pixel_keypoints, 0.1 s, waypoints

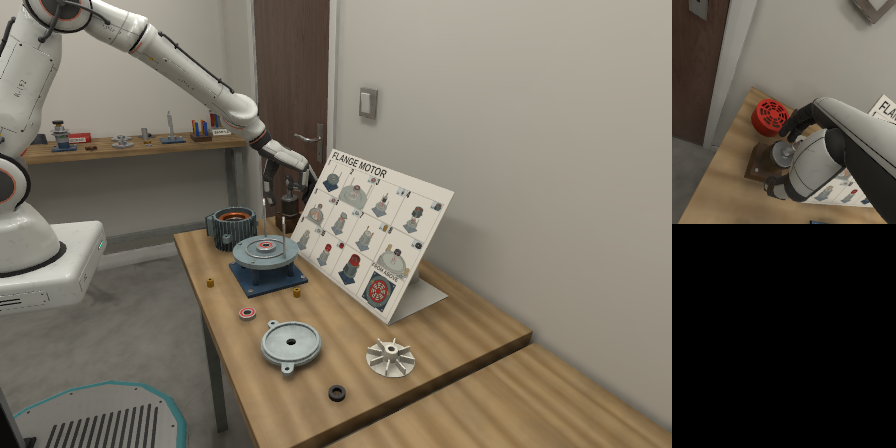R -142 -77 1173, -3 91 42, 95 -11 30, 81, tips 21 15 177, 34 118 178, 9 118 178, -14 57 93, -30 55 84. Base. Camera 512, 3 -91 -41

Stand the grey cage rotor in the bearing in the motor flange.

R452404500438463501468459499t500507500i500495500m500495500r500500500l500500500 B500500500
